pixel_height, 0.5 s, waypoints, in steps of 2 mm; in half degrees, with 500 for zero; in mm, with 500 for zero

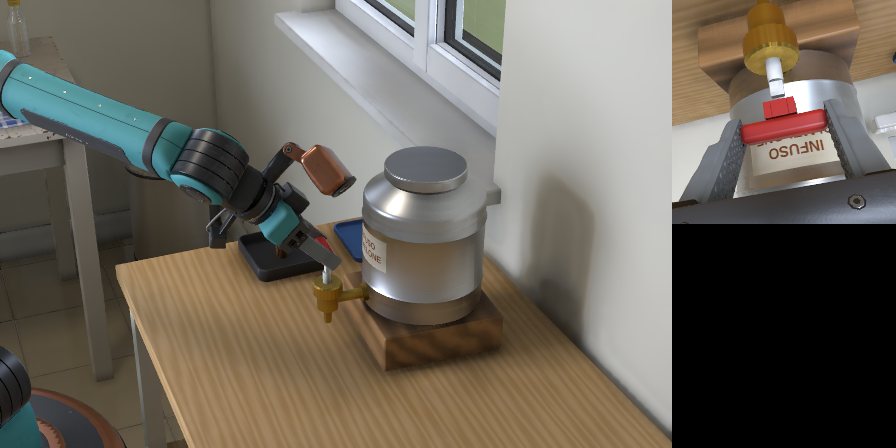R -22 824 1393, 67 71 22, -31 0 95, 59. Camera 1843, 0 49 87, 100 1 0

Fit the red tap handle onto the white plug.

R324254504500500500490
